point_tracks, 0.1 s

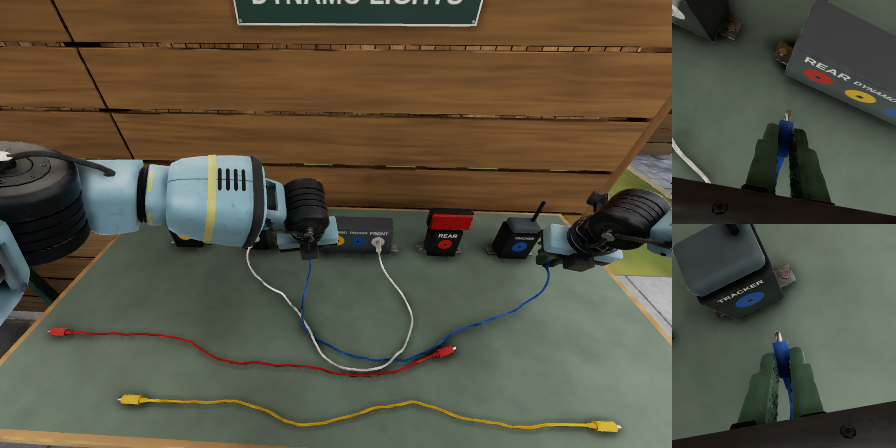R 455 78 610, 10 41 91, 97 18 -19, 12. L -60 60 630, -6 41 91, 99 -10 11, 11. Base. Camera 539, 0 -76 -65
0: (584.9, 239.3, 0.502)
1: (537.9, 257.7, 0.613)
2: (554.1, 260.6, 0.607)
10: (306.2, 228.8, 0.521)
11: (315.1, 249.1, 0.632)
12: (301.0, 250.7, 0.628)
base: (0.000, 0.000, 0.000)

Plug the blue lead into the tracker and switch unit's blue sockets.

0: (600.3, 237.5, 0.508)
1: (550.4, 256.6, 0.618)
2: (560.1, 257.5, 0.617)
10: (329.9, 226.8, 0.526)
11: (336.0, 247.9, 0.636)
12: (327.0, 248.1, 0.636)
